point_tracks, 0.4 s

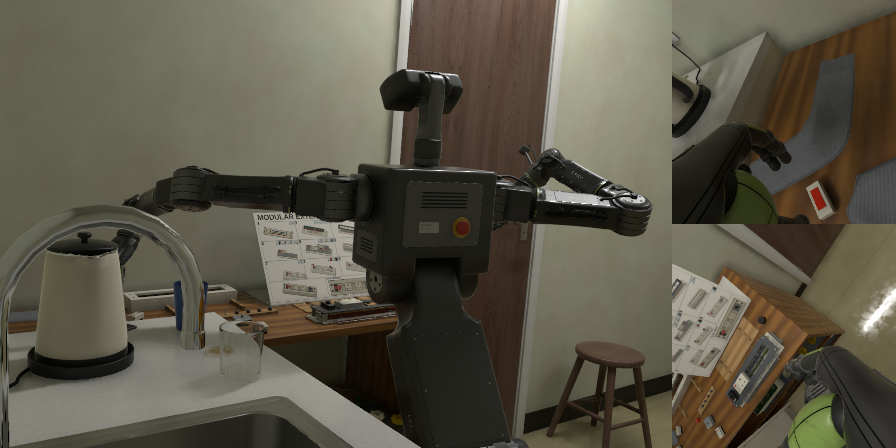R 420 -51 1870, -94 27 -21, 5 72 69, 96, tips 15 -12 123, 21 106 124, 4 106 125, -13 107 122, -28 104 102. L -566 166 1637, -6 99 14, 33 -11 94, 55, tips 15 -12 124, 23 -81 125, 6 -82 125, -10 -40 66, -21 -39 60. Base. Camera 534, 6 -99 -14
0: (520.2, 194.0, 1.895)
1: (485.0, 189.5, 1.830)
2: (480.8, 219.7, 1.910)
3: (0.015, -0.012, 0.123)
4: (0.021, 0.106, 0.124)
5: (0.004, 0.106, 0.125)
6: (-0.013, 0.107, 0.122)
7: (-0.028, 0.104, 0.102)
10: (108.0, 242.2, 1.620)
11: (117.0, 286.7, 1.672)
12: (97.3, 292.9, 1.602)
13: (0.015, -0.012, 0.124)
14: (0.023, -0.081, 0.125)
15: (0.006, -0.082, 0.125)
16: (-0.010, -0.040, 0.066)
17: (-0.021, -0.039, 0.060)
base: (0.000, 0.000, 0.000)

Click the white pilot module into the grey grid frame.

0: (520.0, 194.0, 1.895)
1: (484.9, 189.5, 1.830)
2: (480.6, 219.7, 1.910)
10: (107.9, 263.5, 1.628)
11: (117.1, 307.0, 1.680)
12: (97.0, 314.3, 1.609)
14: (0.023, -0.083, 0.125)
16: (-0.010, -0.040, 0.065)
